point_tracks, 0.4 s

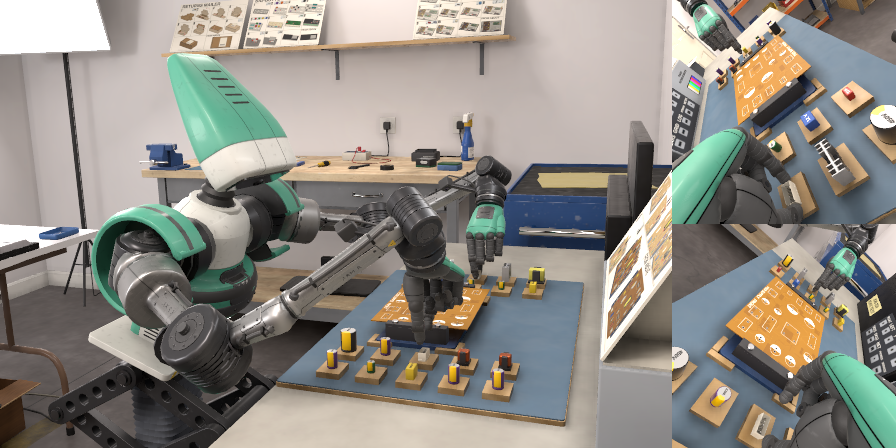R 132 155 1040, 4 97 23, 36 -23 91, 21, tips 15 21 124, 15 72 125, 6 43 74, -10 40 66, -21 39 60. L 294 96 1456, 2 99 17, 36 -17 92, 11, tips 15 -29 125, 15 -66 126, 6 -43 74, -10 -40 66, -22 -39 60. Base. Camera 1282, -3 -98 -20
0: (422.3, 249.2, 1.013)
1: (420.1, 332.0, 1.022)
2: (426.8, 322.0, 1.059)
3: (0.015, 0.021, 0.124)
4: (0.015, 0.072, 0.125)
5: (0.006, 0.043, 0.074)
6: (-0.010, 0.040, 0.066)
7: (-0.021, 0.039, 0.060)
10: (476.8, 212.1, 1.435)
11: (477.4, 267.3, 1.470)
12: (474.9, 270.7, 1.442)
13: (0.015, -0.029, 0.125)
14: (0.015, -0.066, 0.126)
15: (0.006, -0.043, 0.074)
16: (-0.010, -0.040, 0.066)
17: (-0.022, -0.039, 0.060)
base: (0.000, 0.000, 0.000)

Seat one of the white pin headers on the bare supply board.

0: (422.5, 249.3, 1.013)
1: (420.3, 332.1, 1.022)
2: (427.0, 322.1, 1.059)
3: (0.015, 0.022, 0.124)
5: (0.006, 0.044, 0.075)
10: (475.2, 200.8, 1.426)
11: (475.3, 257.2, 1.456)
12: (473.6, 259.2, 1.438)
13: (0.016, -0.041, 0.121)
14: (0.017, -0.055, 0.122)
15: (0.006, -0.043, 0.070)
16: (-0.010, -0.040, 0.062)
17: (-0.021, -0.040, 0.056)
